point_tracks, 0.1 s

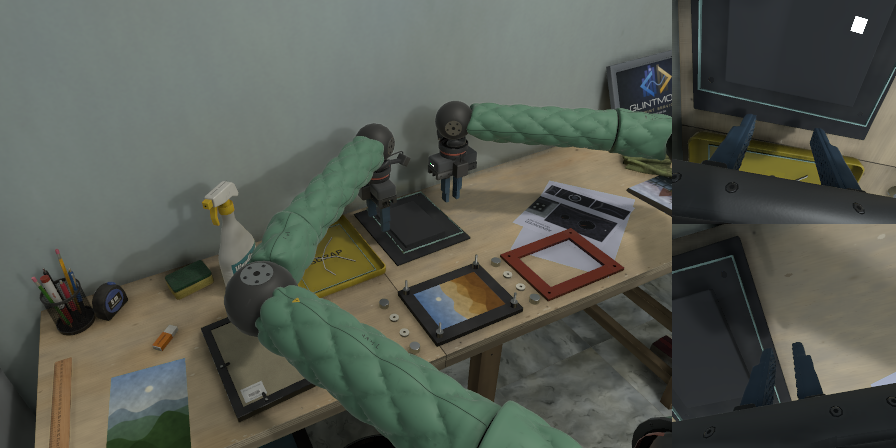R 292 -74 1367, 9 80 59, 92 -29 26, 20. L 104 -13 1314, 9 80 60, 39 53 -76, 60. Camera 844, -9 -80 -60
0: (451.9, 152.7, 1.296)
1: (443.1, 196.2, 1.362)
2: (456.5, 191.9, 1.373)
10: (375.3, 176.1, 1.242)
11: (385.1, 226.4, 1.284)
12: (370.4, 209.5, 1.344)

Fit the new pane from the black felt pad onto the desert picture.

0: (451.0, 152.7, 1.296)
1: (442.3, 196.3, 1.362)
2: (455.7, 192.0, 1.372)
10: (374.3, 176.7, 1.242)
11: (384.1, 227.0, 1.283)
12: (369.4, 210.1, 1.344)
